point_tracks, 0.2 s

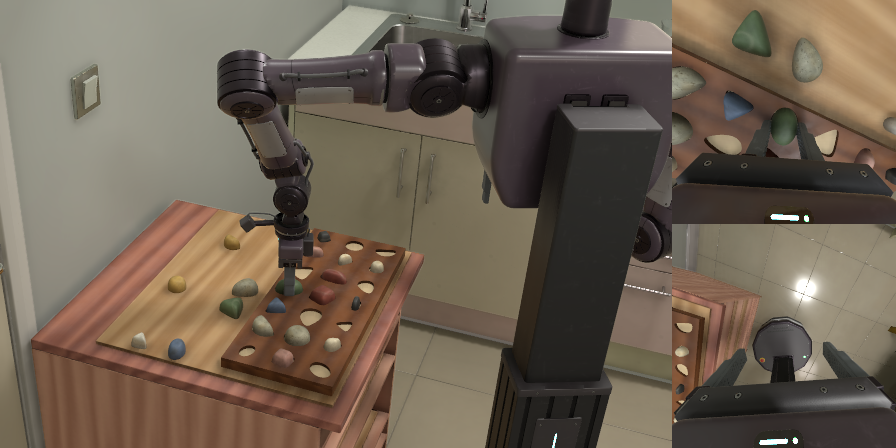R 378 -58 1975, -5 86 51, 99 -1 11, 110. L -95 121 1889, -5 86 51, -4 -51 86, 37. Base. Camera 1915, 5 -86 -51
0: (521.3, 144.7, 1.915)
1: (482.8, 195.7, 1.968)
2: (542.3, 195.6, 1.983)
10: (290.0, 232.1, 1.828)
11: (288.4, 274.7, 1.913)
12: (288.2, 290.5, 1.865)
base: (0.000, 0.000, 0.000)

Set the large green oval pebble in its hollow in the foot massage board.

0: (521.2, 144.7, 1.915)
1: (482.8, 195.8, 1.968)
2: (542.2, 195.7, 1.983)
10: (289.9, 232.3, 1.828)
11: (288.5, 273.0, 1.920)
12: (288.3, 292.9, 1.858)
